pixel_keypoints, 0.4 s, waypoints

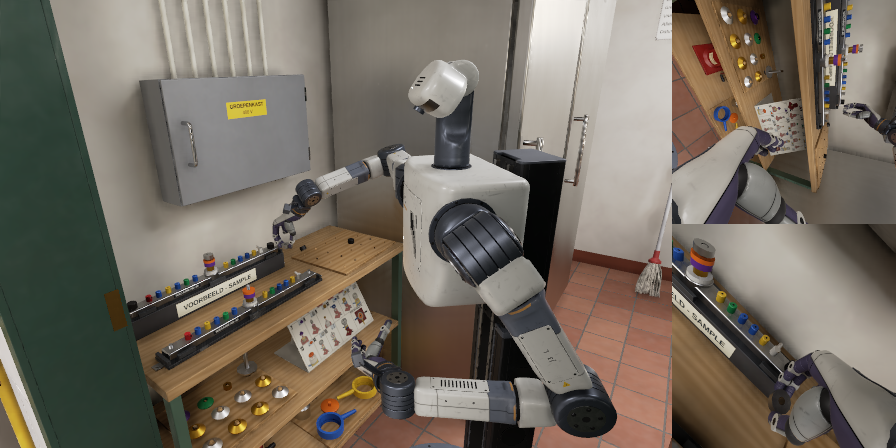R -180 71 1434, 4 94 35, -87 -13 47, 23, tips 15 26 124, 24 65 126, 6 64 125, -10 43 55, -22 42 51. L 90 276 1014, 22 -57 79, 63 -53 -56, 96, tips 15 12 123, 21 -106 124, 4 -106 125, -13 -107 122, -28 -104 102. Base. Camera 662, -4 -94 -34

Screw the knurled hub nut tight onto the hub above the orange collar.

R426499393434552401425550392t501515496i499491498m501493497r500500500l500500500 L526723500 B500500500
